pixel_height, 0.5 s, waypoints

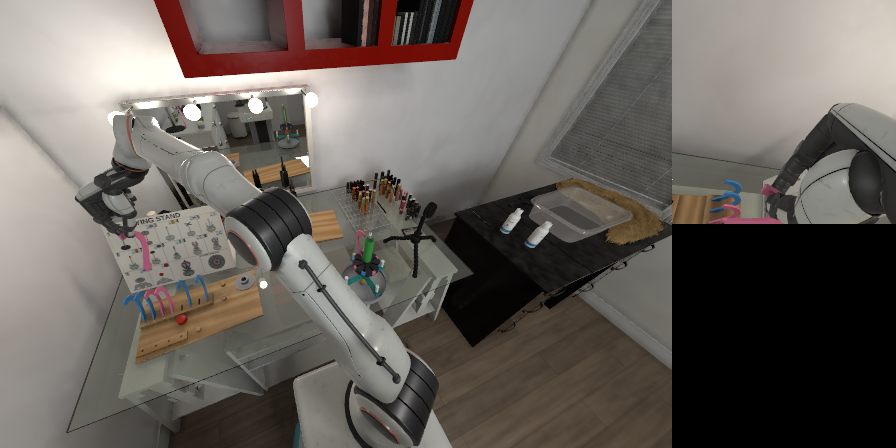R -580 443 431, -8 99 -14, -100 -8 3, 0, tips 23 57 175, 24 77 177, 9 64 89, -14 61 80, -31 60 72. Base. Camera 873, 0 69 72, 100 0 0

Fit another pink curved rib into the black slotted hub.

R148229429501550501500t506527489i504473488m500500500r500500500l501500500 B500500500
